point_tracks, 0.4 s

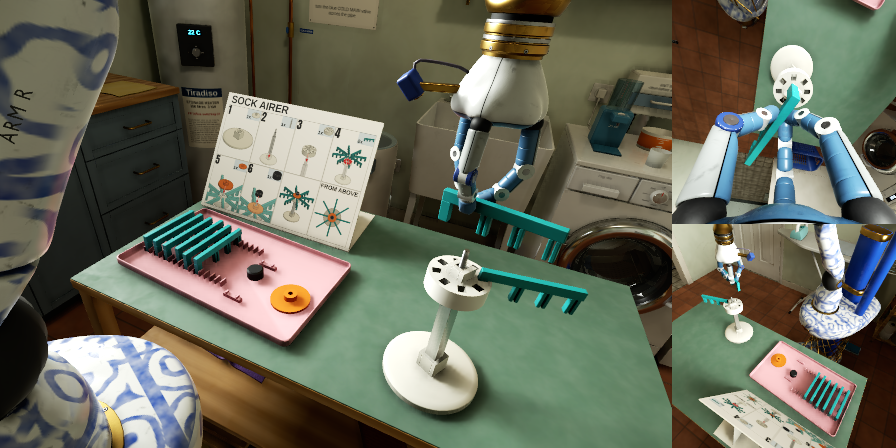R 157 -30 433, -6 87 49, 63 -35 69, 4, tips 0 -15 146, 4 5 146, -7 5 143. Camera 514, 8 -85 -53
0: (502.0, 86.4, 0.374)
1: (468.8, 199.6, 0.425)
2: (476.7, 193.3, 0.441)
3: (0.000, -0.015, 0.146)
4: (0.004, 0.005, 0.146)
5: (-0.007, 0.005, 0.143)

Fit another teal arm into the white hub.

0: (544.7, 160.7, 0.383)
1: (503.1, 263.2, 0.432)
2: (519.2, 255.5, 0.449)
3: (0.000, 0.007, 0.134)
4: (-0.015, -0.014, 0.128)
5: (0.012, -0.007, 0.128)
